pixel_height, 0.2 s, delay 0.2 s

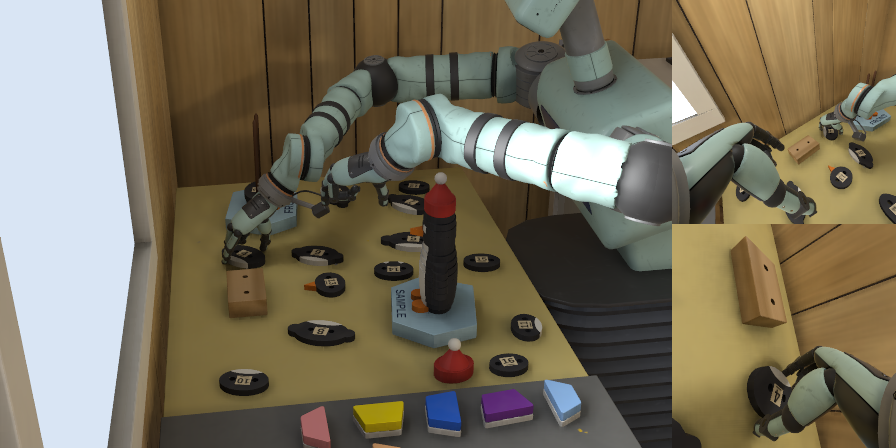R -178 791 1462, -19 94 29, -83 0 -55, 42, tips 13 1 105, 13 76 107, 5 37 62. L 11 584 1227, 3 86 50, 100 0 -5, 47, tips 13 1 105, 13 -80 106, 5 -37 62. Base. Camera 805, -1 45 89, 100 2 0

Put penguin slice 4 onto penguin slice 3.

R243253012500500500479t500512500i500492499m500500498 L353199221500500500499t500499500i500501500m500500500 B500500500
